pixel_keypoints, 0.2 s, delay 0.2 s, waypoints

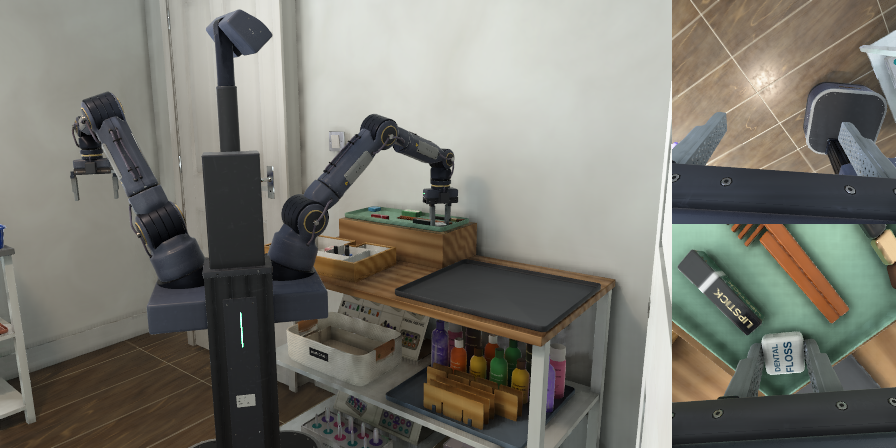R 358 -2 1942, 2 98 21, 98 -5 17, 40. L -781 -92 1840, 2 98 21, 98 -6 18, 110. Base. Camera 552, -2 -98 -21

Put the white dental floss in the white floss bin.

R603444499595495500609495499 L257402500282455500241458500 B500500500
